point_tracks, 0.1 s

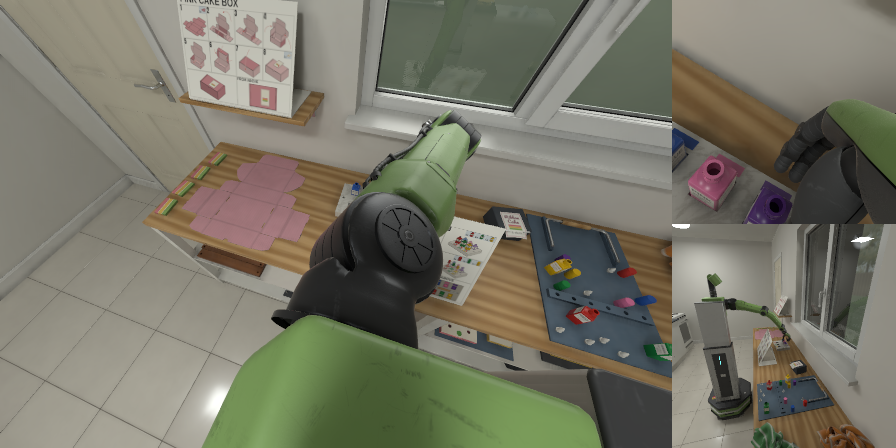R 212 -157 925, -25 65 72, 17 -70 69, 49, tips 15 15 125, 23 79 126, 6 79 126, -10 40 66. Base. Head -72 56. Camera 1541, 0 -56 -83
0: (399.7, 160.5, 0.839)
1: (386.1, 190.1, 0.902)
2: (386.4, 180.3, 0.949)
3: (0.015, 0.015, 0.125)
4: (0.023, 0.079, 0.126)
5: (0.006, 0.079, 0.126)
6: (-0.010, 0.040, 0.066)
base: (0.000, 0.000, 0.000)
head: (-1.257, 0.977)

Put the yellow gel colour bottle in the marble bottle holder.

0: (398.2, 156.0, 0.835)
1: (385.1, 186.7, 0.892)
2: (384.2, 177.0, 0.943)
3: (0.015, 0.014, 0.125)
4: (0.023, 0.080, 0.125)
